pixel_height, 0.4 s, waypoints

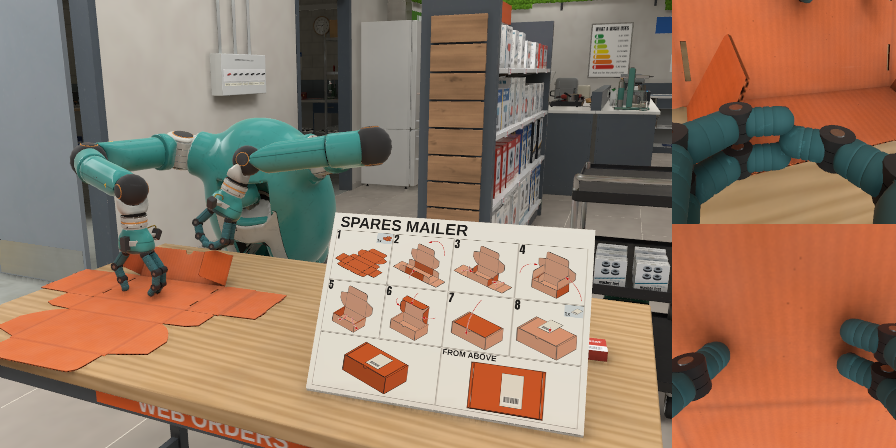R -466 485 1379, 0 100 -2, 93 -1 -37, 66, tips 0 -42 142, 12 41 143, -12 40 142. L -322 407 1453, -46 88 -10, -82 -38 43, 0, tips 0 6 129, 12 -3 130, -12 -3 130. Base. Camera 501, 0 24 97, 100 1 0

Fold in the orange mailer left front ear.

R139294000500500499498t500505501i500503501m500500500 L211246081492500498500t500500500i500501500m500501500 B500500500
